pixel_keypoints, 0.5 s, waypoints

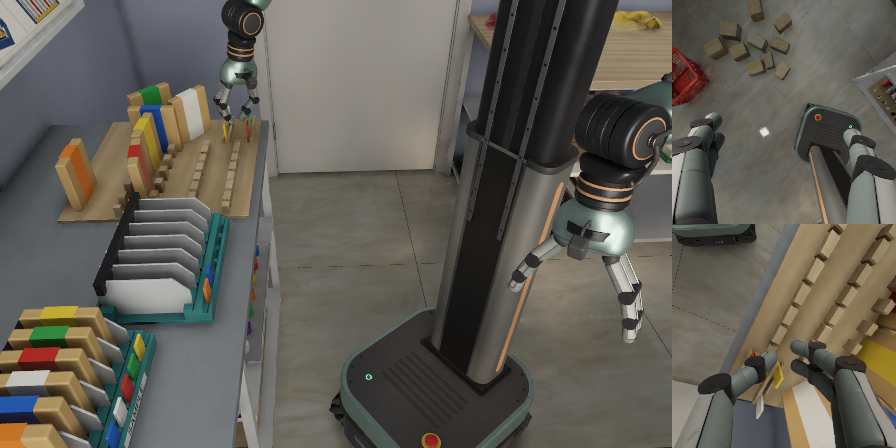R -244 -264 1270, -18 78 60, -81 23 -54, 14, tips 0 -16 145, 12 15 147, -12 15 147. L 308 104 680, -2 89 46, -77 -31 56, 126, tips 0 75 145, 12 -74 147, -12 -74 147. Base. Camera 741, 0 -76 -65

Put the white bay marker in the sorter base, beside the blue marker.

R395249600400312596385310605t500500500i500500500m500500500 B500500500
